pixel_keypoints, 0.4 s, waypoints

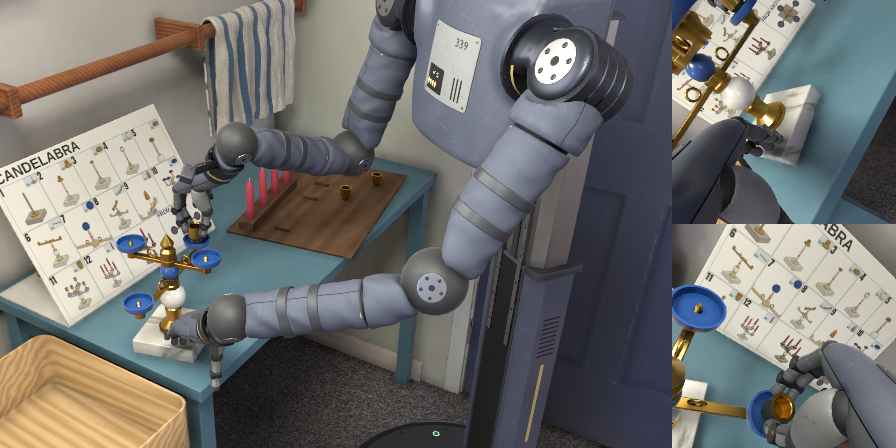R -267 6 1390, -2 87 49, -81 -30 50, 22, tips 15 27 124, 24 64 125, 6 63 125, -10 43 56, -22 42 51. L -235 238 1284, -19 81 55, 51 57 -65, 96, tips 15 12 123, 21 -106 124, 4 -106 125, -13 -107 122, -28 -104 102. Base. Camera 882, 3 -87 -49

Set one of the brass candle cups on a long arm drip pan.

R354419500372502510345505490t500496500i500505500m500505500r500500500l500500500 L372624500378733502354669499t500500500i500501500m500500501 B500500500
